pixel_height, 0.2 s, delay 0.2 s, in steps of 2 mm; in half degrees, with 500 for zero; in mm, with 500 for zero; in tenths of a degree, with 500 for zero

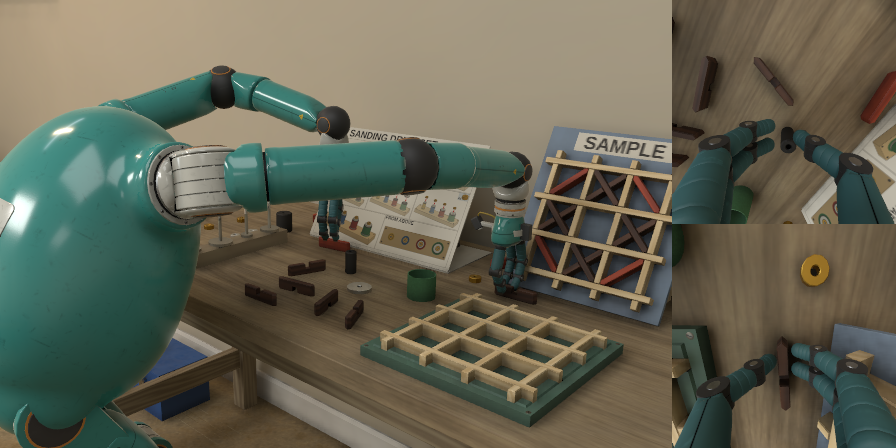R 345 514 1338, 2 100 1, 64 -2 76, 16, tips 0 -17 145, 12 16 146, -12 16 146. L -5 445 1471, 0 100 0, 25 0 97, 19, tips 0 19 145, 12 -18 146, -12 -18 146. Base. Camera 1320, 0 28 96, 100 0 0

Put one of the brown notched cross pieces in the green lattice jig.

R505283403499499501494t500504500i500497500m500496500 L332230437500500500499t500500500i500500500m500500500 B500500500
